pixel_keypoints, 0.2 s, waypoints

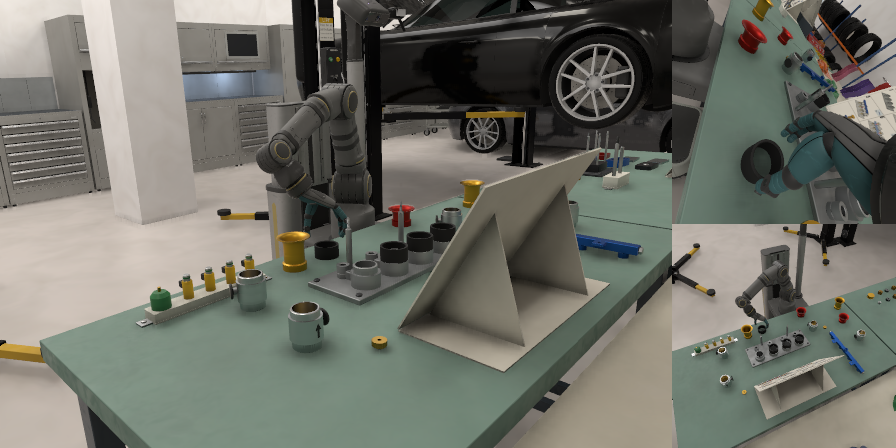R -27 21 1239, 3 96 28, 99 -6 9, 66, tips 13 0 105, 18 78 106, 4 79 105. Base. Camera 419, -4 -96 -28

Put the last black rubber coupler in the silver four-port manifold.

R487446502469521502508518503t500500500i500500500m500500500 B500500500
